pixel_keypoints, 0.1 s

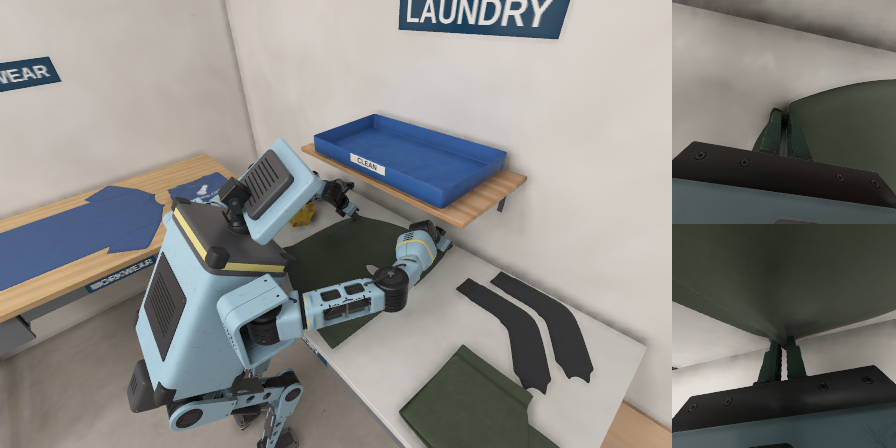R 420 81 1273, 61 27 75, -61 -45 65, 9. L 90 -34 1458, 51 44 74, 59 45 -67, 10. Base. Camera 860, -6 -80 -59

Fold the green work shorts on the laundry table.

R594514491608528494604525488 L506467496520487500518485494 B500500500
